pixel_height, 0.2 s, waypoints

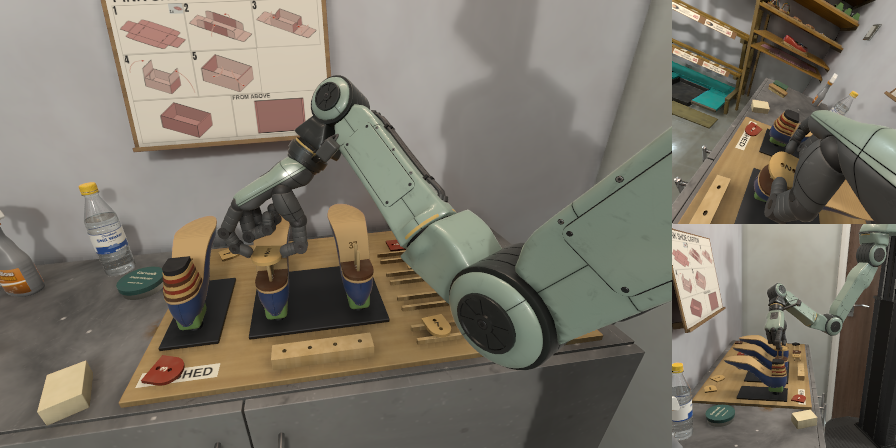R -127 271 453, -3 98 -18, -100 -2 6, 28, tips 22 24 129, 22 88 131, 8 54 76, -14 51 68. Base. Camera 423, -2 43 90, 100 5 0

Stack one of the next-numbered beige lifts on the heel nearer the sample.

R267259146500500500484t500508497i502489497m500500500r500500500 B500500500
